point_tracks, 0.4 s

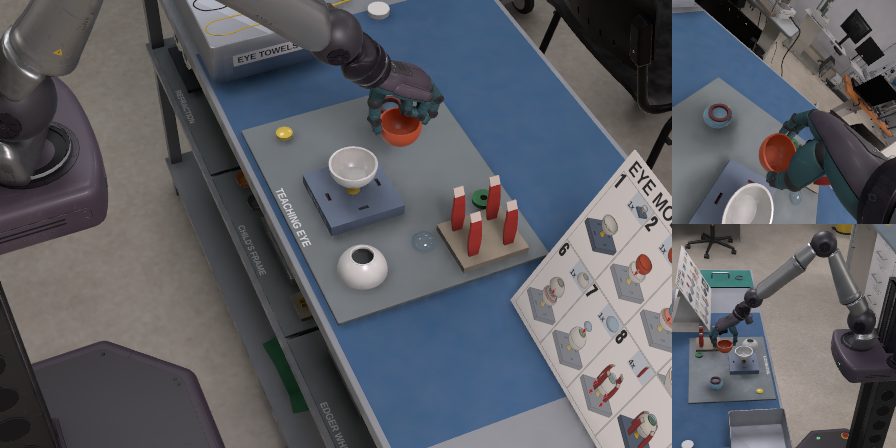R 99 -160 1687, 1 67 74, 92 -29 25, 60, tips 15 9 124, 24 83 125, 7 84 125, -10 41 57, -22 41 52. Base. Camera 1295, -1 -66 -75
0: (402.5, 57.9, 1.598)
1: (376.1, 125.9, 1.677)
2: (423.0, 111.9, 1.697)
3: (0.015, 0.009, 0.124)
4: (0.024, 0.083, 0.125)
5: (0.007, 0.084, 0.125)
6: (-0.010, 0.041, 0.057)
7: (-0.022, 0.041, 0.052)
base: (0.000, 0.000, 0.000)

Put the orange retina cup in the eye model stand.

0: (355.7, 74.6, 1.569)
1: (335.3, 141.7, 1.650)
2: (374.7, 129.9, 1.667)
3: (0.015, 0.020, 0.124)
4: (0.023, 0.077, 0.125)
5: (0.007, 0.077, 0.124)
6: (-0.010, 0.043, 0.056)
7: (-0.022, 0.042, 0.051)
